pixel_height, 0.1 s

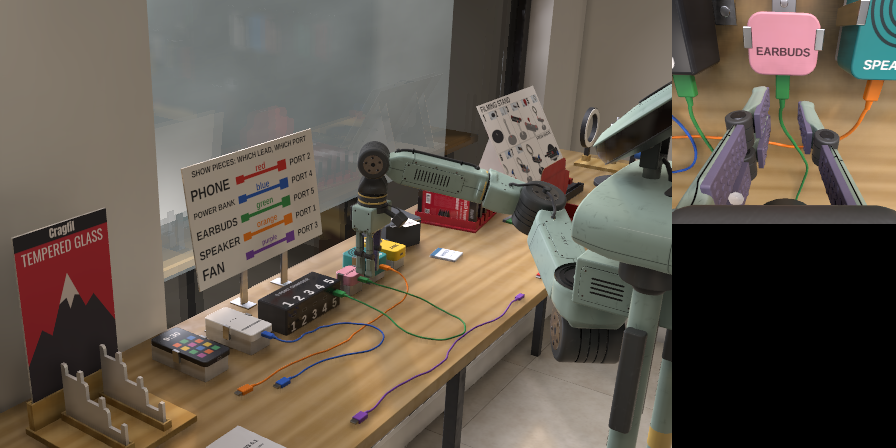R 87 750 1750, -1 100 2, 57 -1 82, 25. Base. Camera 830, 1 35 94, 100 -1 0

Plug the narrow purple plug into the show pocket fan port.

R377255103508509506500 B500500500
